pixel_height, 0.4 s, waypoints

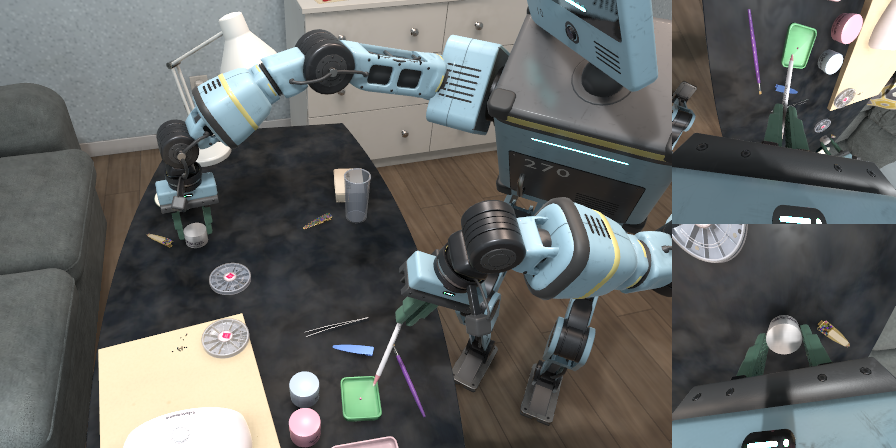R -293 743 876, -1 100 0, -94 -1 -33, 46. L 109 639 553, -42 89 15, -91 -42 -6, 6. Camera 776, 0 64 77, 100 0 0

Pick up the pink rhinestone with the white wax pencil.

R194229032500500500490 L402319134500500500494
